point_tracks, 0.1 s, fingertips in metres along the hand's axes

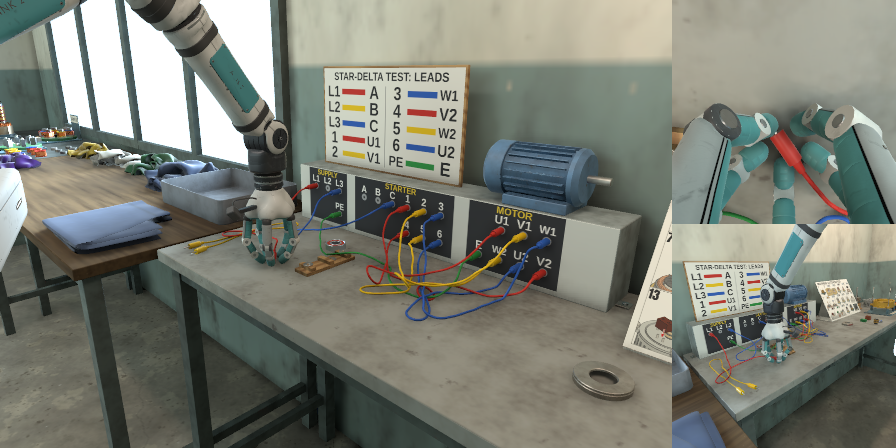R -135 67 1054, 1 95 30, 4 -30 95, 29, tips 0 -22 147, 21 -7 147, 13 18 146, -13 18 147, -21 -7 147. Camera 403, -1 -95 -31
0: (268.7, 200.2, 1.017)
1: (269.9, 258.8, 1.030)
2: (273.5, 250.5, 1.077)
3 thumb: (0.000, -0.022, 0.147)
4 index: (0.021, -0.007, 0.147)
5 middle: (0.013, 0.018, 0.146)
6 ring: (-0.013, 0.018, 0.147)
7 little: (-0.021, -0.007, 0.147)

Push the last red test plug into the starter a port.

0: (268.5, 197.0, 1.015)
1: (270.0, 255.0, 1.032)
2: (272.9, 248.3, 1.070)
3 thumb: (0.000, -0.017, 0.147)
4 index: (0.016, -0.005, 0.147)
5 middle: (0.011, 0.016, 0.146)
6 ring: (-0.010, 0.015, 0.147)
7 little: (-0.015, -0.005, 0.147)
